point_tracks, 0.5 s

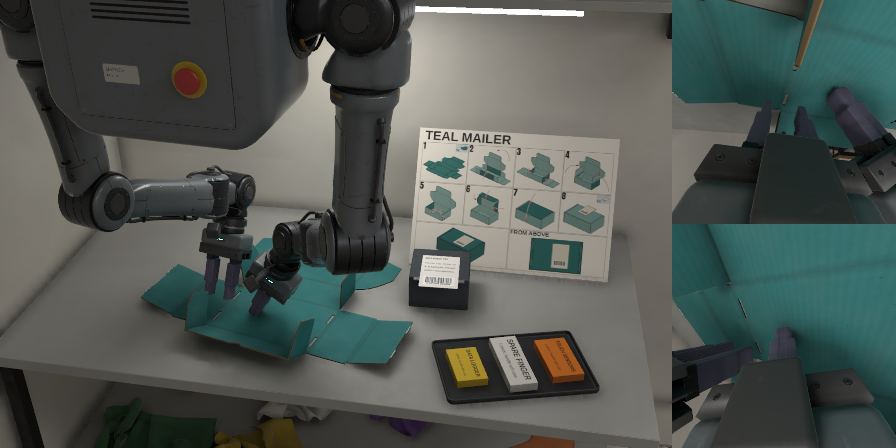R -161 170 1680, -40 67 62, 81 58 -10, 0. L -236 136 1680, -16 98 10, 91 18 -38, 34. Base. Camera 994, -3 -87 -50
0: (277.3, 268.8, 1.605)
1: (252.0, 303.6, 1.681)
2: (259.9, 309.4, 1.679)
10: (227.2, 231.7, 1.668)
11: (230.3, 292.6, 1.670)
12: (207.4, 286.9, 1.690)
base: (0.000, 0.000, 0.000)

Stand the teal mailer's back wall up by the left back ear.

0: (277.4, 272.3, 1.608)
1: (252.4, 307.2, 1.683)
2: (260.4, 313.1, 1.681)
10: (253.8, 211.9, 1.758)
11: (260.0, 268.8, 1.773)
12: (238.0, 263.7, 1.793)
